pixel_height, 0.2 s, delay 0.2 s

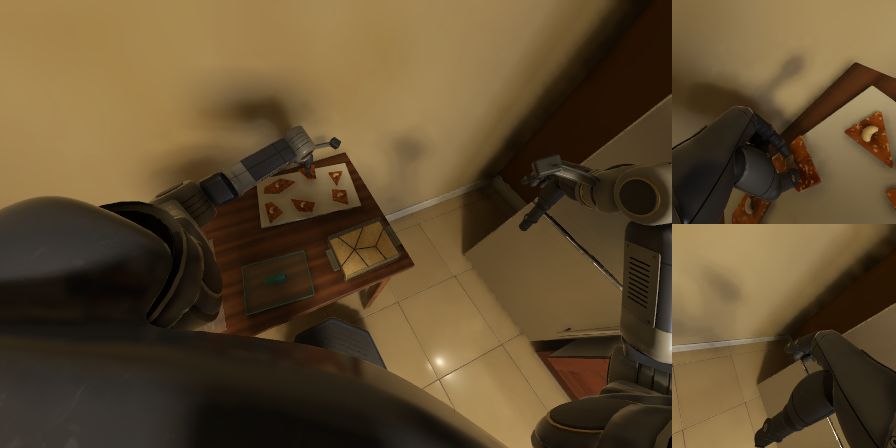R 400 383 274, 3 100 8, 40 -8 91, 96, tips 15 -12 123, 21 106 124, 4 106 125, -13 107 122, -28 104 102. L -104 605 581, 0 100 0, 20 0 -98, 8, tips 15 -29 124, 16 -60 125, 6 -44 67, -10 -41 60, -21 -41 54. Base. Head 20 60. Camera 799, 0 87 50, 100 0 0

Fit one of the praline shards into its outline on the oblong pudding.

L310174201500516500492t501495499i501505499m500500500r500500500l500501500 B500500500 E500500
